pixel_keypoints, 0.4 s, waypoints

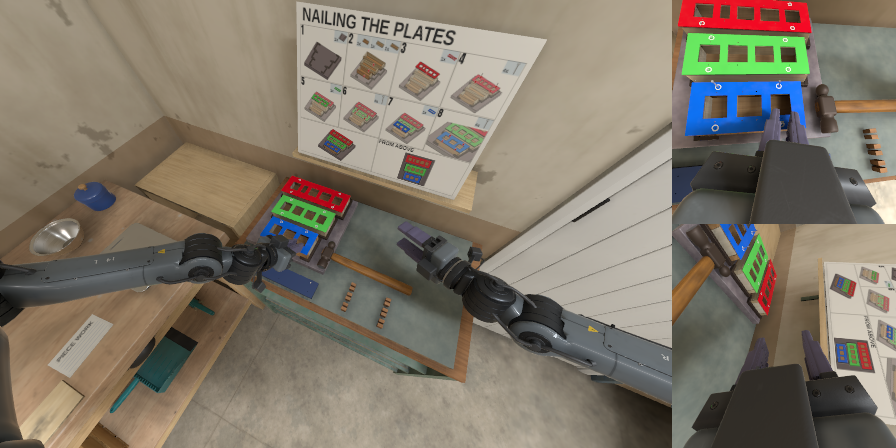R 169 30 568, -56 -53 64, -15 -69 -70, 50. L -120 65 691, 41 -11 91, 81 51 -31, 14. Base. Head 8 58. Camera 728, 0 -53 -85

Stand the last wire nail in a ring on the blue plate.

R609563500 L436550434469541440461531443
